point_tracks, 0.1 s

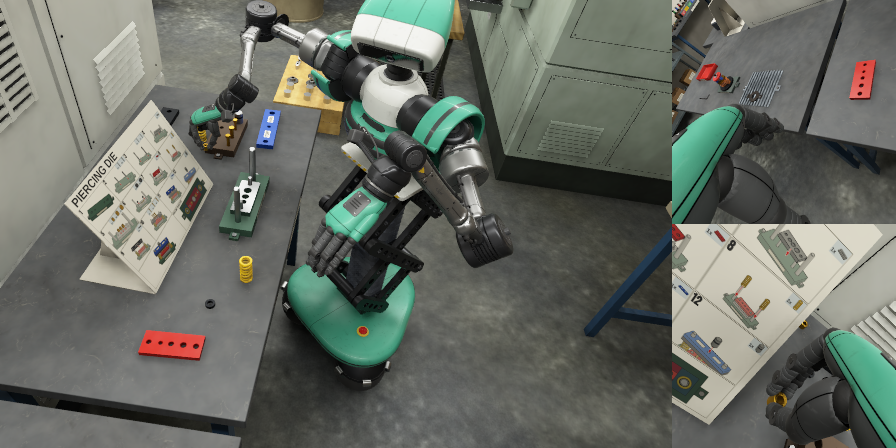R -380 -230 1391, -16 69 70, -98 -17 -5, 7, tips 15 33 124, 24 52 125, 6 57 125, -10 43 56, -22 42 51. L 3 46 892, -11 70 71, 78 -38 50, 96, tips 15 12 123, 21 -106 124, 4 -106 125, -13 -107 122, -28 -104 102. Base. Camera 1849, 11 -70 -70
0: (202.3, 107.8, 1.306)
1: (208.3, 144.3, 1.392)
2: (199.2, 142.6, 1.390)
3: (0.015, 0.033, 0.124)
4: (0.024, 0.052, 0.125)
5: (0.006, 0.057, 0.125)
6: (-0.010, 0.043, 0.056)
7: (-0.022, 0.042, 0.051)
10: (344.6, 200.3, 0.807)
11: (360.0, 235.2, 0.921)
12: (311.6, 260.9, 0.863)
13: (0.015, 0.012, 0.123)
14: (0.021, -0.106, 0.124)
15: (0.004, -0.106, 0.125)
16: (-0.013, -0.107, 0.122)
17: (-0.028, -0.104, 0.102)
base: (0.000, 0.000, 0.000)

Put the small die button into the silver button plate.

0: (209.8, 114.1, 1.291)
1: (214.5, 150.3, 1.376)
2: (207.6, 148.8, 1.376)
3: (0.016, 0.045, 0.120)
4: (0.022, 0.047, 0.124)
5: (0.006, 0.049, 0.122)
7: (-0.021, 0.041, 0.052)
10: (344.6, 200.2, 0.807)
11: (360.0, 235.1, 0.920)
12: (311.5, 260.8, 0.862)
